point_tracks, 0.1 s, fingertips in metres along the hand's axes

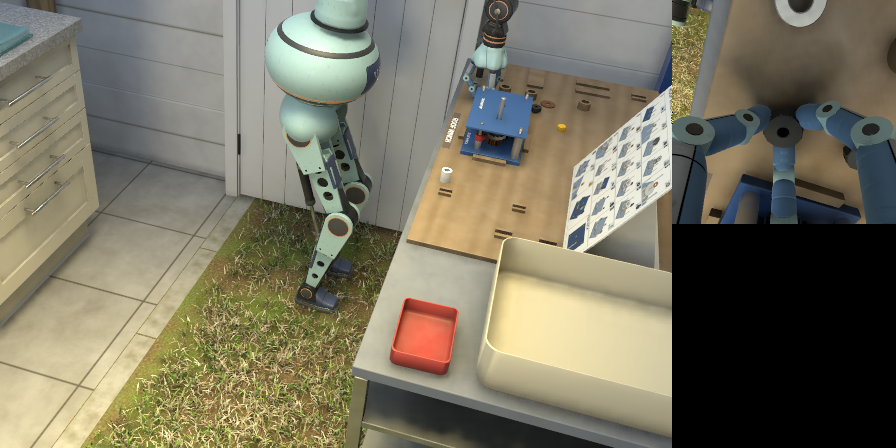R 402 -356 2024, -9 80 59, 92 29 -25, 21, tips 0 -19 147, 17 9 146, -16 9 146. Base. Camera 1755, 8 -80 -59
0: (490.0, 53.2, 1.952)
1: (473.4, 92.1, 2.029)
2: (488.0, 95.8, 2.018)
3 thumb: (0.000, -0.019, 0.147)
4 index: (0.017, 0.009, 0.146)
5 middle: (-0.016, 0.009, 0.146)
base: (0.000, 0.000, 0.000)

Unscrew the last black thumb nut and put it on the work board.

0: (489.5, 54.7, 1.955)
1: (475.7, 94.2, 2.029)
2: (485.2, 96.5, 2.023)
3 thumb: (0.000, -0.002, 0.139)
4 index: (0.000, -0.004, 0.136)
5 middle: (0.000, -0.003, 0.136)
